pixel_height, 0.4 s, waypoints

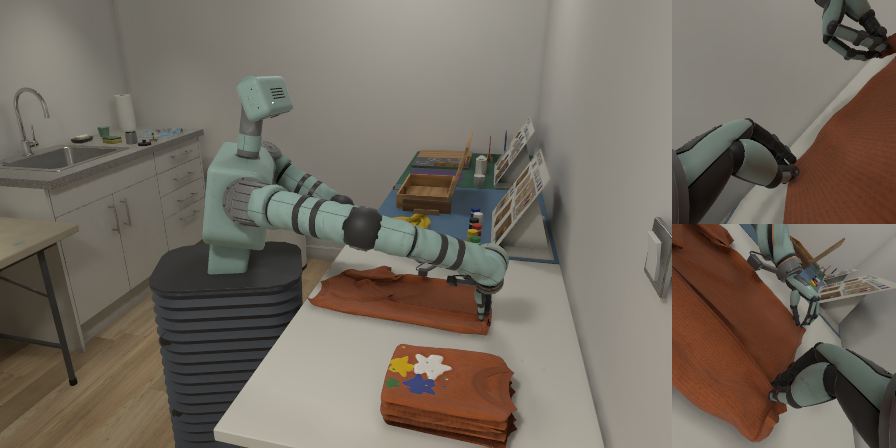R 339 657 1084, -1 100 -4, 37 4 93, 0, tips 13 33 105, 18 41 105, 2 39 106. L 392 673 1277, 57 77 -30, -68 64 35, 2, tips 13 -33 104, 17 -47 106, 3 -47 105. Base. Camera 690, -1 35 94, 100 3 0

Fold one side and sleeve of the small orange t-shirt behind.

R481307058507500498500t504532483i497480489m503490494 L481283014500500499511t498512503i500501499m500500500 B500500501
